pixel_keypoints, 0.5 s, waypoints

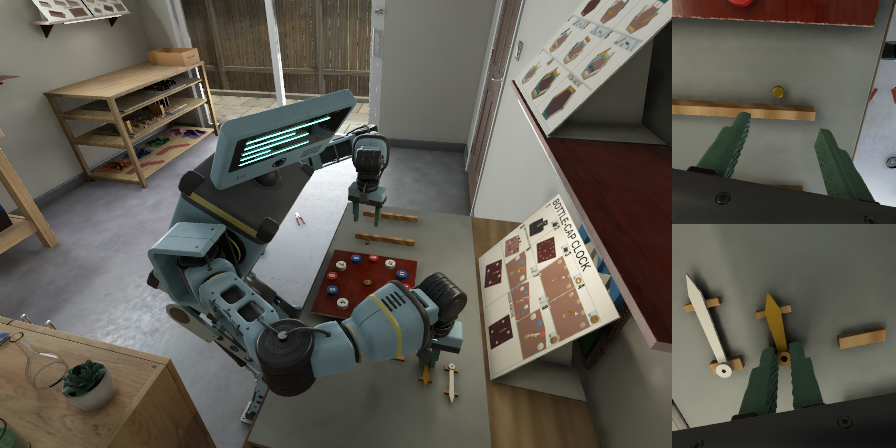R 207 309 793, 2 82 58, -97 -13 21, 13. L 99 -14 1132, 2 81 59, -91 -23 35, 60. Base. Camera 1606, -3 -81 -59

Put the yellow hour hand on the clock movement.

R589609500588663504576663496 L530444500518488500541496500 B500500500
